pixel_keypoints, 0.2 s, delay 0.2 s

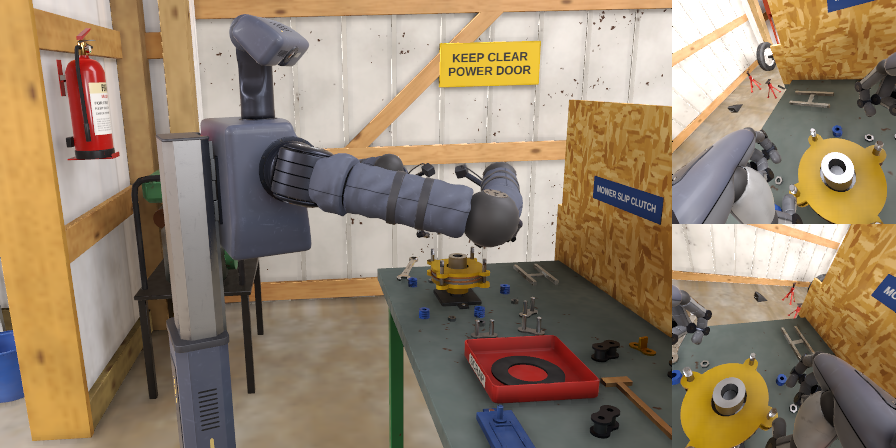R 364 54 1414, -23 89 40, 67 -15 73, 25, tips 16 19 106, 17 75 108, 6 43 74, -10 40 66, -21 39 59. L 252 35 1511, 21 98 2, -67 16 -73, 26, tips 17 -19 107, 16 -75 108, 6 -44 73, -10 -39 64, -21 -39 58. Base. Camera 553, -3 -97 -24

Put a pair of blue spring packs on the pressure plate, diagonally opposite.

R665459498644528498653523498t500500500i500500500m500500500r500500500l500500500 L586445498592515500599511496t500500500i500499500m500500500r500499501l500500501
